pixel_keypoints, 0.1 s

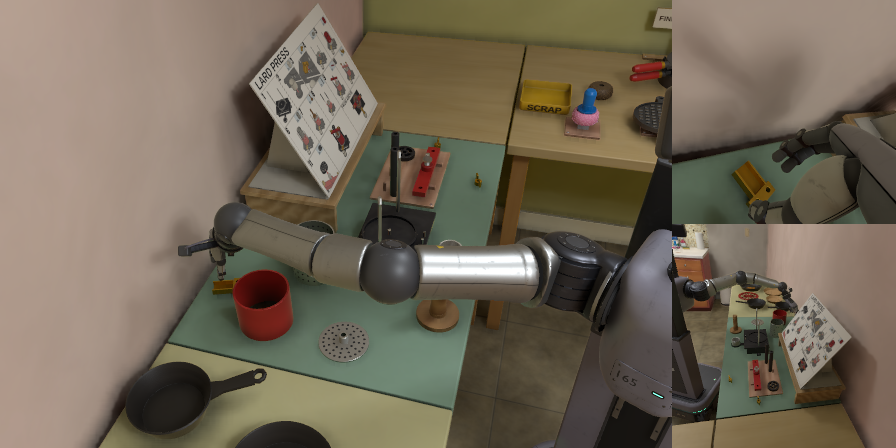R -225 81 1224, -12 79 60, -27 -60 75, 39, tips 12 14 105, 20 65 105, 5 65 105, -9 34 55. Base. Camera 943, -5 -76 -65

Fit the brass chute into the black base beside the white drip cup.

R385497538383581538384554535t500500500i500500500m500500500r500500500 B500500500
